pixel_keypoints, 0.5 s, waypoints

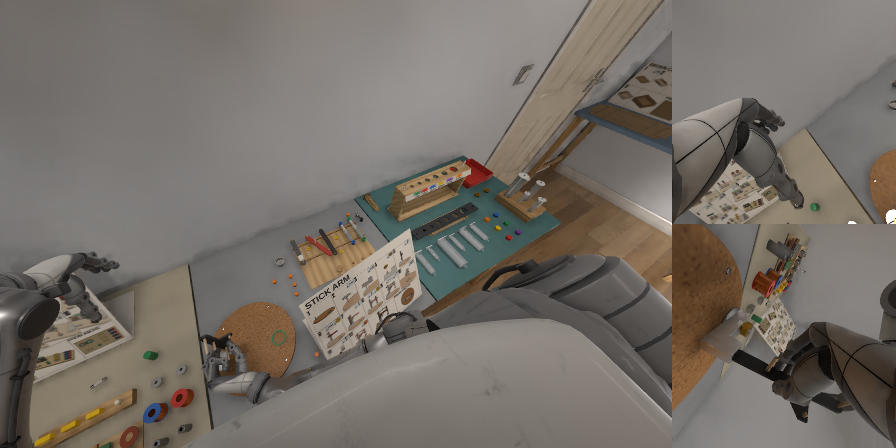R -319 347 628, -51 -61 60, -86 40 -33, 14, tips 16 33 134, 26 63 135, 8 64 135, -12 46 60. L -508 143 491, 0 62 79, 40 72 -56, 104, tips 9 10 133, 25 -112 135, 6 -113 135, -11 -113 131. Base. Head -24 52. Camera 851, 0 -61 -79

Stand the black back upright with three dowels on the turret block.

R395749502389679499382685506t499529488i498487495m498486493r500500500 L215556500264635500274561500 B500500500
